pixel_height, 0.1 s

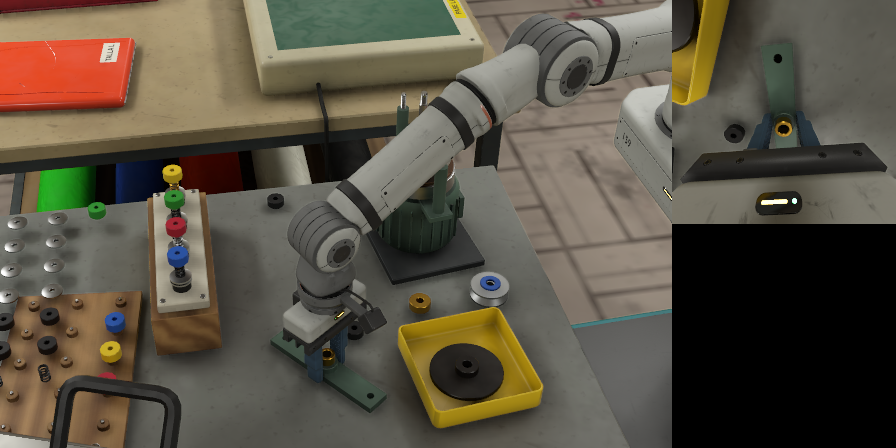R -17 1005 916, 0 100 0, -67 0 -74, 34. Base. Camera 1020, 0 64 77, 100 0 0

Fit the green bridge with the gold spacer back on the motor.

R325360020500500500466
